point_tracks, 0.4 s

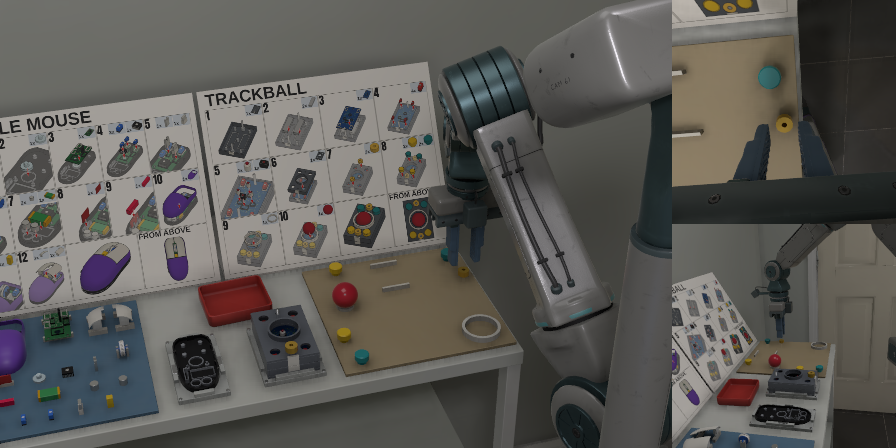R 201 48 1759, 2 84 53, 96 -15 21, 26. Camera 1857, -2 -84 -54
0: (466.6, 187.8, 1.695)
1: (449.3, 256.0, 1.754)
2: (476.8, 251.3, 1.764)

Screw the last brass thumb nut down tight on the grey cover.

0: (466.6, 189.7, 1.696)
1: (450.0, 258.6, 1.754)
2: (476.1, 252.2, 1.767)
